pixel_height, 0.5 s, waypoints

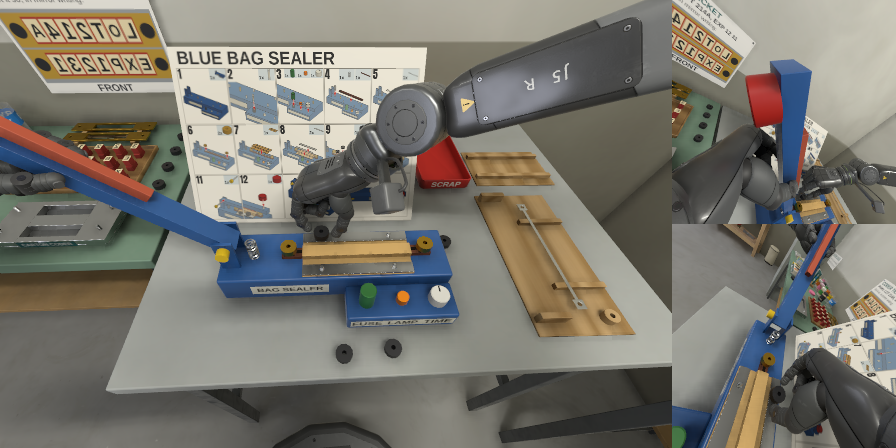R -18 358 287, -1 100 0, -98 -1 20, 18, tips 15 24 125, 15 70 125, 6 43 74, -10 40 66, -21 40 59. L -291 203 246, 98 17 4, 4 0 -100, 16, tips 15 -25 124, 15 -66 126, 6 -45 62, -10 -43 55, -22 -41 51. Base. Head -4 40. Camera 446, 1 77 64, 100 -1 0

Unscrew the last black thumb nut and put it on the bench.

R320228087500499500490t499505500i500491500m500500500r500500499l500500500 L059164243500500500485t502485497i502516496m500500500r500500500l500500500 B500500500
